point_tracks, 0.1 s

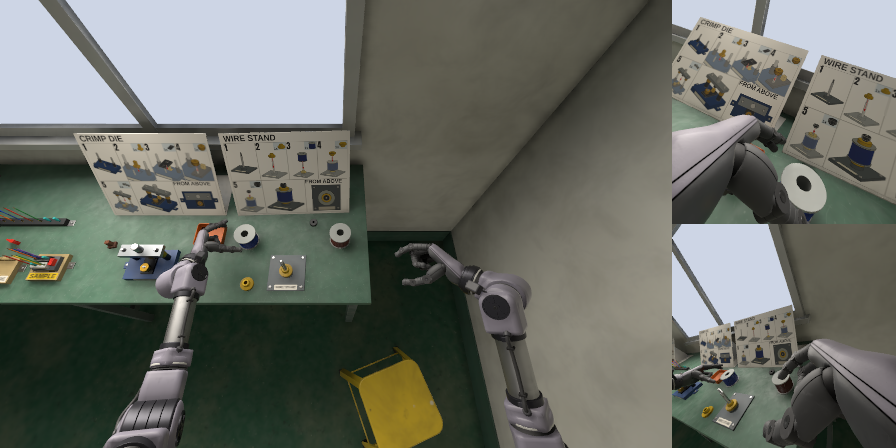R 172 110 667, -82 33 47, -9 -88 47, 36, tips 15 11 124, 24 82 126, 5 44 74, -11 40 66, -27 38 59. L -347 40 869, 64 -14 75, 59 72 -37, 96, tips 15 12 123, 26 -104 125, 5 -103 126, -11 -40 66, -27 -37 59. Base. Head 0 62. Camera 872, 0 -47 -88
0: (452.2, 253.3, 0.610)
1: (405.7, 277.4, 0.654)
2: (401.1, 256.1, 0.680)
3: (0.015, 0.011, 0.124)
4: (0.024, 0.082, 0.126)
5: (0.005, 0.044, 0.074)
6: (-0.011, 0.040, 0.066)
7: (-0.027, 0.038, 0.059)
10: (191.2, 242.2, 0.779)
11: (237.5, 248.6, 0.848)
12: (222.0, 222.5, 0.891)
13: (0.015, 0.012, 0.123)
14: (0.026, -0.104, 0.125)
15: (0.005, -0.103, 0.126)
16: (-0.011, -0.040, 0.066)
17: (-0.027, -0.037, 0.059)
base: (0.000, 0.000, 0.000)
head: (0.001, 1.082)

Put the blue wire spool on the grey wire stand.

0: (452.1, 253.4, 0.611)
1: (405.7, 277.5, 0.654)
2: (401.0, 256.1, 0.680)
5: (0.005, 0.044, 0.075)
10: (191.2, 242.2, 0.779)
11: (237.6, 248.6, 0.848)
12: (222.1, 222.5, 0.891)
13: (0.015, 0.011, 0.123)
15: (0.005, -0.106, 0.126)
16: (-0.011, -0.040, 0.065)
